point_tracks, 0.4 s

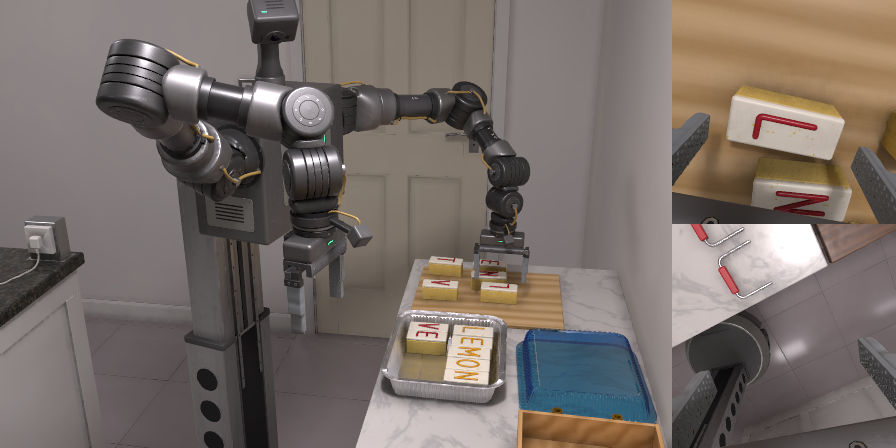R -26 122 1132, 3 93 35, -45 33 -83, 110. L 434 137 1999, 3 94 35, -97 -7 25, 110. Base. Camera 932, -3 -94 -35
0: (313.9, 230.2, 1.089)
1: (336.8, 287.4, 1.186)
2: (295.9, 323.9, 1.078)
10: (501.5, 232.4, 1.957)
11: (474.3, 272.6, 2.016)
12: (524.4, 276.8, 1.983)
base: (0.000, 0.000, 0.000)

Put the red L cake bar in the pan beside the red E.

0: (314.0, 229.8, 1.090)
1: (336.9, 287.1, 1.186)
2: (296.0, 323.5, 1.078)
10: (500.8, 242.4, 1.966)
11: (473.8, 282.1, 2.025)
12: (523.7, 286.4, 1.992)
